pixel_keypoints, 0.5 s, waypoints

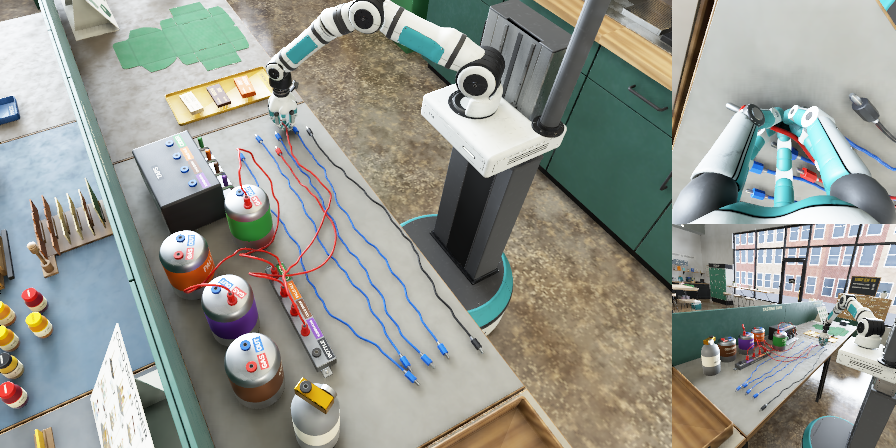R -189 -362 1931, 0 63 78, 18 76 -62, 5, tips 0 -12 147, 8 -2 145, 7 10 147, -4 6 145, -11 -4 147. Base. Camera 1285, 0 -63 -78

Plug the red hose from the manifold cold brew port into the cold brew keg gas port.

R446314501448350503449359499t500491500i511496501m505506500r492509502l492498500 B500500500
